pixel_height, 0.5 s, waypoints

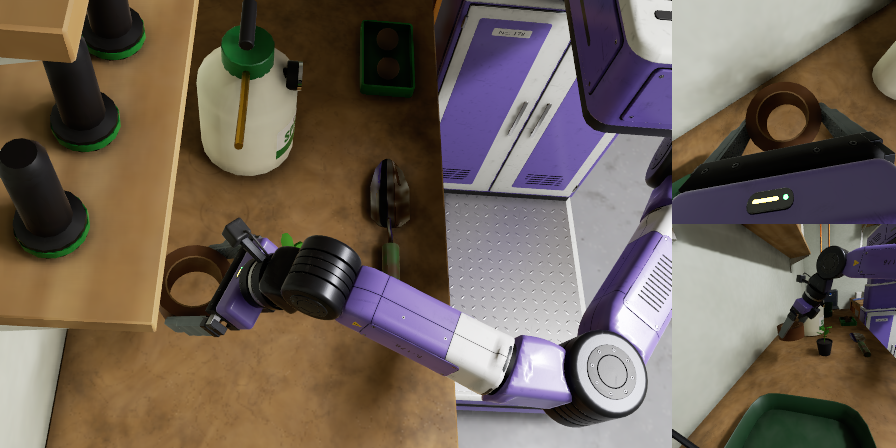R -88 1002 419, -59 77 25, 40 0 92, 108. Camera 1157, 9 88 46, 99 -10 0

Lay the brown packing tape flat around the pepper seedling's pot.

R264243202501501500481
